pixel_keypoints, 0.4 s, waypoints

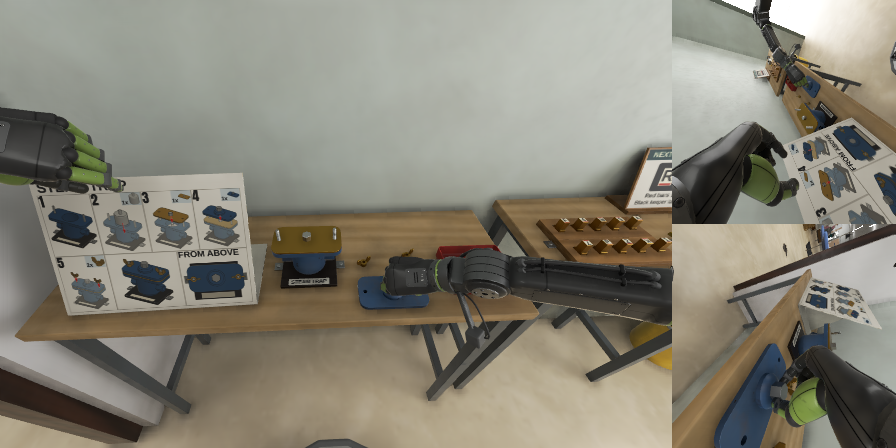R 136 139 610, -2 21 98, -100 3 -3, 9, tips 15 30 124, 15 62 125, 7 45 62, -10 42 56, -22 42 51. L -338 -53 370, -3 19 98, -100 3 -4, 20, tips 15 -22 125, 15 -71 125, 7 -44 74, -10 -40 66, -22 -39 59. Base. Head -2 43. Camera 560, 0 -73 -68

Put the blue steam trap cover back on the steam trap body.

R581548381567556405558556405t503527489i505475490m500500500r500500501l500500500 L154381501248443501273442500i500500500m500500500r500500500l500500500 B500500500 E500500
